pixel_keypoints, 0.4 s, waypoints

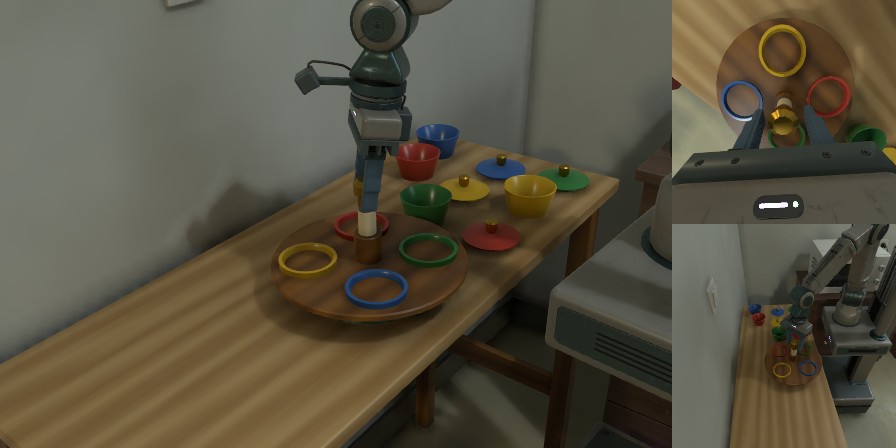R 39 -43 948, -8 88 47, -12 -47 87, 50. Camera 574, -5 -87 -48

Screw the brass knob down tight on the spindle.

R526320498533468500525433500
